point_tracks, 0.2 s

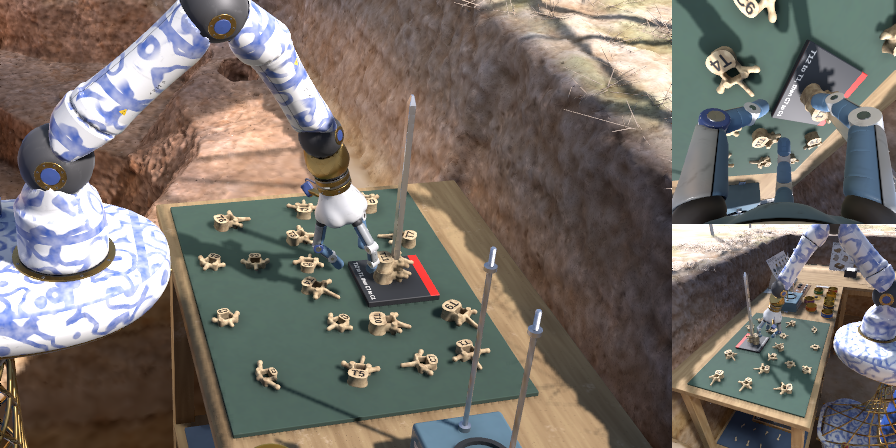R 32 58 1890, 23 81 53, 96 -28 2, 60, tips 0 -28 147, 37 22 147, -37 21 147. Base. Camera 1110, 6 -85 -52
0: (337.8, 199.9, 1.826)
1: (331.4, 262.2, 1.890)
2: (374.8, 249.5, 1.891)
3: (0.000, -0.028, 0.147)
4: (0.037, 0.022, 0.147)
5: (-0.037, 0.021, 0.147)
base: (0.000, 0.000, 0.000)

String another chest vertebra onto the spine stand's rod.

0: (341.3, 206.1, 1.799)
1: (333.5, 268.7, 1.864)
2: (378.1, 257.8, 1.862)
3: (0.000, -0.028, 0.146)
5: (-0.037, 0.022, 0.147)
